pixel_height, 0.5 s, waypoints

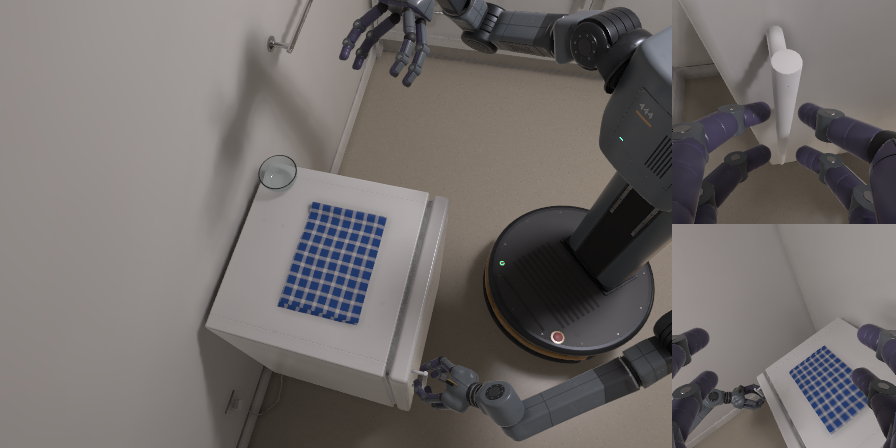R -31 837 726, -51 41 -75, -67 36 65, 131, tips 22 -75 176, 22 75 176, -22 75 176, -22 -75 176. L 49 1531 210, -61 72 31, 45 0 89, 23, tips 22 21 176, 22 -21 176, -22 -21 176, -22 21 176. Camera 1741, -12 90 41, 99 13 0

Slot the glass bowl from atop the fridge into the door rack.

R357086828520500501468t500513500i500479500m500479500r500521500 L425378210500500500481t500490500i500511500m500511500r500489500
